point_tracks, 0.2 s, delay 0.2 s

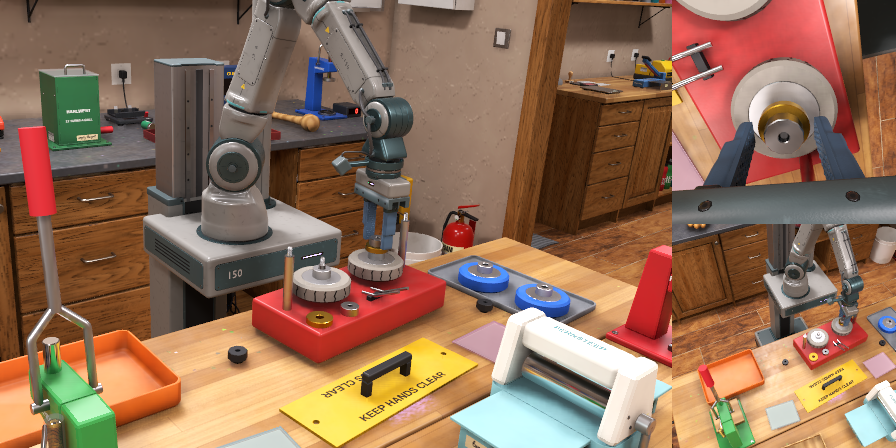R 77 25 1327, -6 94 33, -51 -31 80, 48. Base. Camera 599, 7 -94 -33
0: (382.0, 174.2, 1.288)
1: (387.1, 242.8, 1.300)
2: (366.5, 230.7, 1.355)
base: (0.000, 0.000, 0.000)

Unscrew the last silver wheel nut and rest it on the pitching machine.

0: (382.0, 174.1, 1.289)
1: (379.7, 238.4, 1.319)
2: (373.6, 234.9, 1.336)
base: (0.000, 0.000, -0.001)
